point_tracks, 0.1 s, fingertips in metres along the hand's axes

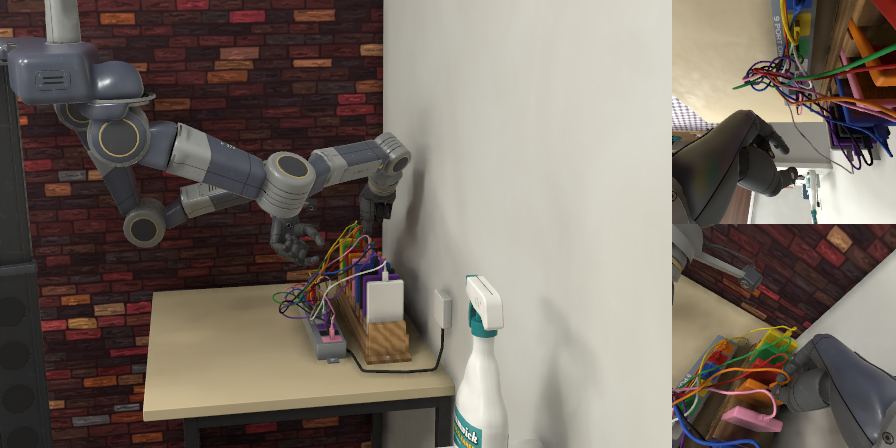R 67 24 1981, -9 96 26, -9 -27 96, 0, tips 15 38 124, 16 55 126, 7 45 63, -10 43 56, -22 42 51. L -40 55 1863, 62 21 -76, 31 -95 -2, 9, tips 15 -29 124, 15 -64 125, 6 -43 74, -10 -40 66, -22 -39 60. Base. Camera 739, -1 -97 -26
0: (370.5, 181.1, 1.949)
1: (365.8, 235.3, 1.971)
2: (364.8, 232.8, 1.990)
3 thumb: (0.015, 0.038, 0.124)
4 index: (0.016, 0.055, 0.126)
5 middle: (0.007, 0.045, 0.063)
6 ring: (-0.010, 0.043, 0.056)
7 little: (-0.022, 0.042, 0.051)
10: (282.3, 236.5, 1.954)
11: (317.7, 242.8, 1.863)
12: (313.3, 256.2, 1.863)
13 thumb: (0.015, -0.029, 0.124)
14 index: (0.015, -0.064, 0.125)
15 middle: (0.006, -0.043, 0.074)
16 ring: (-0.010, -0.040, 0.066)
17 little: (-0.022, -0.039, 0.060)
base: (0.000, 0.000, 0.000)

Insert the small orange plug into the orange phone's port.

0: (368.0, 182.5, 1.944)
1: (365.4, 236.5, 1.971)
2: (364.3, 233.6, 1.990)
3 thumb: (0.016, 0.050, 0.120)
4 index: (0.018, 0.043, 0.121)
7 little: (-0.021, 0.041, 0.051)
10: (282.3, 236.6, 1.954)
11: (317.7, 242.8, 1.863)
12: (313.3, 256.3, 1.864)
13 thumb: (0.014, -0.029, 0.125)
14 index: (0.015, -0.064, 0.126)
17 little: (-0.021, -0.039, 0.060)
